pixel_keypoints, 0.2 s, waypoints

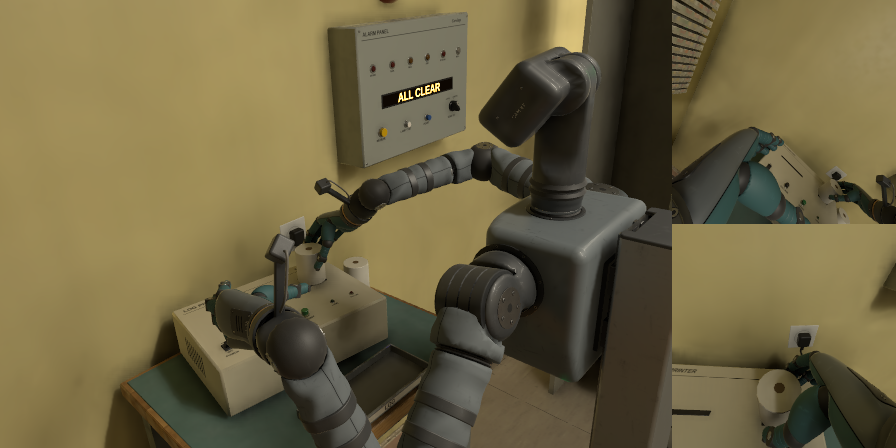R -51 72 1192, -42 88 20, -31 -35 88, 72, tips 15 3 124, 21 89 125, 4 91 125, -12 91 122, -28 97 106. L -104 94 764, 21 -12 97, 98 -4 -21, 96, tips 15 12 123, 21 -106 124, 4 -106 125, -13 -107 122, -28 -104 102. Camera 696, -8 -92 -39

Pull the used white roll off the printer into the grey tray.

R498479501480561505470538498t500505500i500497500m500495500r500495500l501488504 L394632500466595500389597500
